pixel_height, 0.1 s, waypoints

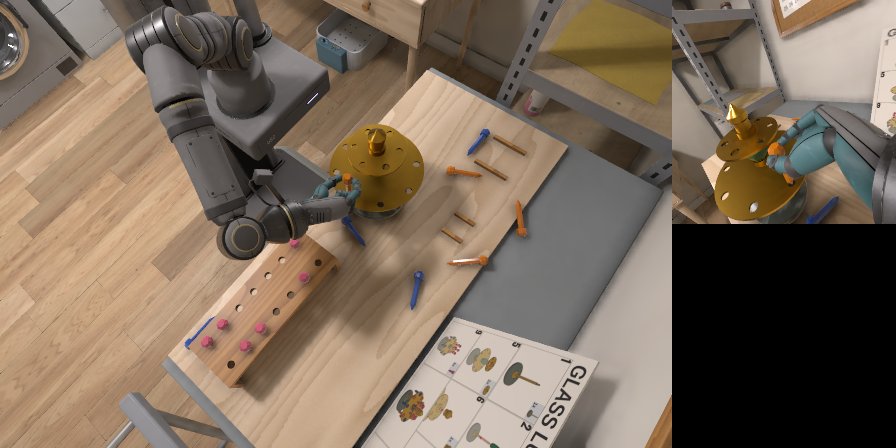R -32 611 331, 29 45 84, 95 -2 -32, 8, tips 13 26 104, 13 54 105, 6 37 53. Base. Camera 804, -8 92 38, 100 8 0

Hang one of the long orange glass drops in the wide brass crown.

R347186172500500500492t501510497i501491497m500499501 B499500500
